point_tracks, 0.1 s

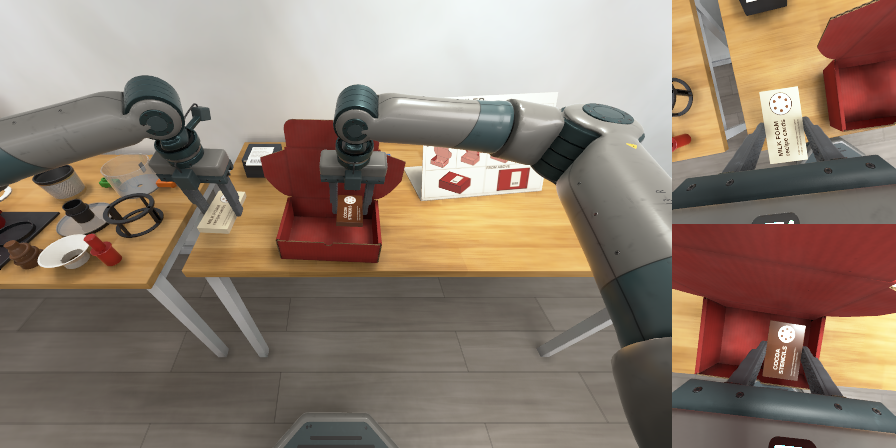R 35 -40 633, 0 53 85, 100 4 -3, 63. L -268 -35 601, 1 53 85, 100 4 -4, 68. Base. Head 0 46. Camera 548, 0 -69 -72
0: (351.4, 173.4, 0.531)
1: (332.3, 206.3, 0.634)
2: (365.6, 207.5, 0.632)
10: (197.2, 172.4, 0.499)
11: (239.2, 208.8, 0.599)
12: (202.7, 207.2, 0.602)
base: (0.000, 0.000, 0.000)
head: (0.000, 0.805)

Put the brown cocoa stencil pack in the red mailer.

0: (350.3, 189.6, 0.562)
1: (333.7, 218.5, 0.666)
2: (363.7, 219.6, 0.662)
10: (197.2, 172.3, 0.498)
11: (238.3, 208.6, 0.599)
12: (203.8, 207.1, 0.602)
head: (-0.001, 0.804)
